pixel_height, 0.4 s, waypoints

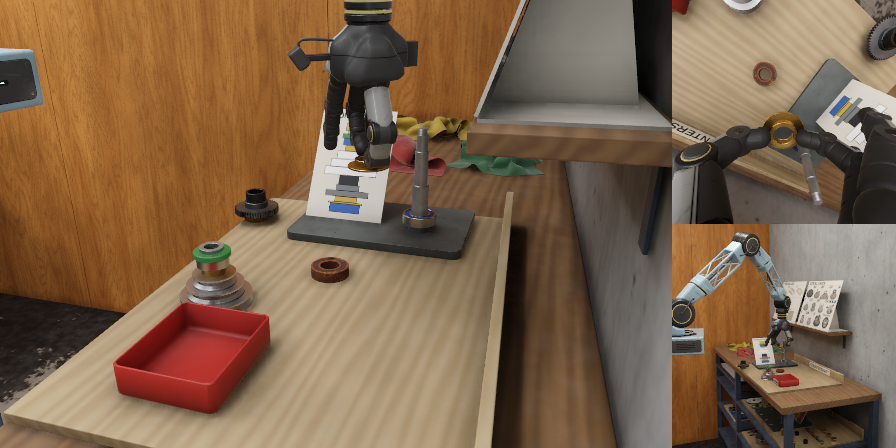R 40 211 779, 0 100 3, -21 -3 98, 29, tips 0 -28 158, 30 103 172, 0 25 160, -30 102 173. Camera 373, -1 37 93, 100 2 0

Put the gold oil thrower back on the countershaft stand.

R407111214500554500485t500506497i500492504m500489496r500493503
